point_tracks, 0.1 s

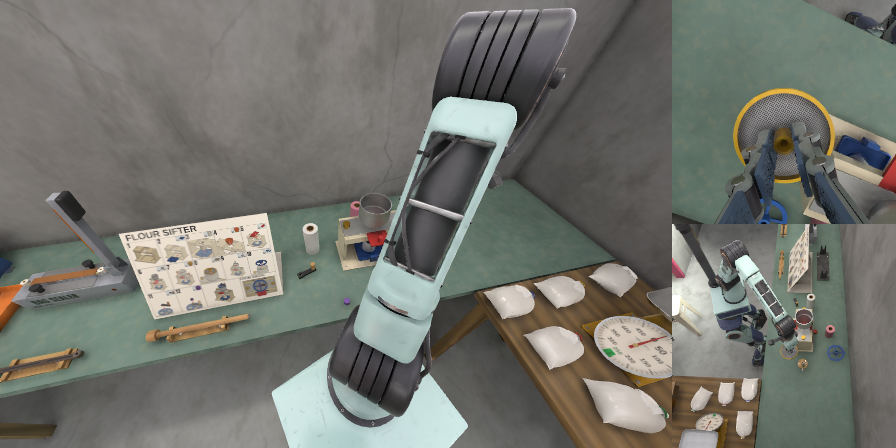R 341 -36 712, 0 68 73, -63 57 -53, 18. Base. Camera 728, 0 -69 -73
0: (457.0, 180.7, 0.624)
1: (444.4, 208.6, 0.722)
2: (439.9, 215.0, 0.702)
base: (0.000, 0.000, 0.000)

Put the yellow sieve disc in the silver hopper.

0: (441.1, 169.3, 0.608)
1: (429.4, 200.2, 0.703)
2: (425.9, 204.8, 0.688)
